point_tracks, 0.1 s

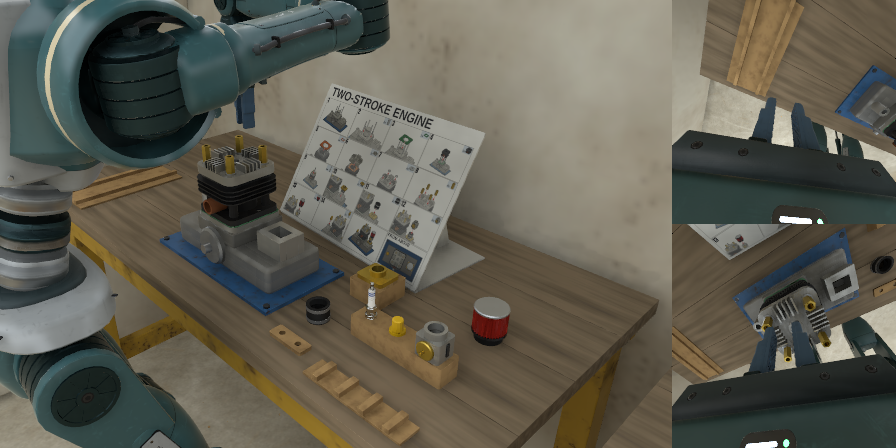R -163 -189 1117, 0 88 47, 47 41 -78, 21. L -482 -294 1335, 1 89 46, 83 24 -50, 22. Base. Camera 619, 0 -89 -46
0: (239.7, 50.3, 1.061)
1: (240.4, 114.8, 1.133)
2: (248.6, 121.1, 1.101)
10: (100.5, 28.7, 1.280)
11: (117.3, 87.5, 1.325)
12: (104.7, 84.9, 1.346)
base: (0.000, 0.000, 0.000)

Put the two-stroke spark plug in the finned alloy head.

0: (257.4, 56.6, 1.023)
1: (253.8, 122.9, 1.095)
2: (269.2, 129.9, 1.062)
10: (100.7, 28.6, 1.280)
11: (117.5, 87.5, 1.325)
12: (104.8, 84.9, 1.345)
